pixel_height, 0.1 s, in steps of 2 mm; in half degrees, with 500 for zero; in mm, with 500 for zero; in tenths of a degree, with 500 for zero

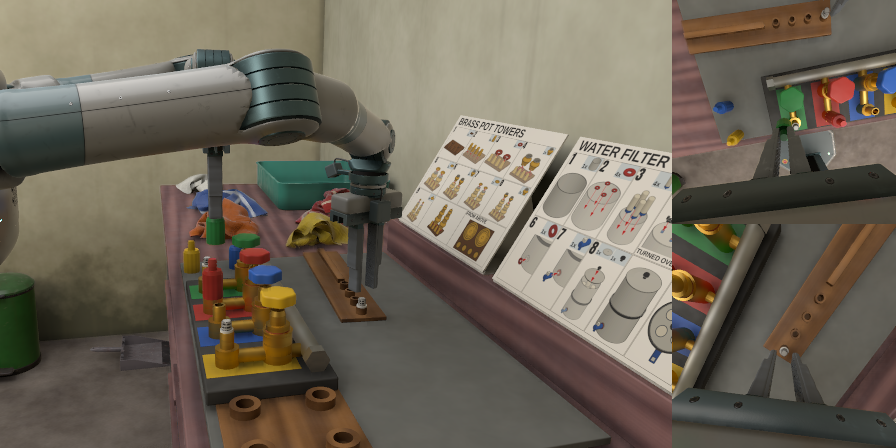R 64 378 1050, 0 100 0, 79 0 61, 28. L -218 273 1129, 0 100 0, 24 0 -97, 13. Base. Camera 1277, 1 25 97, 100 -4 0

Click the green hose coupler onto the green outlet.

R362281450500500500500 L207215500499500500487 B500500500
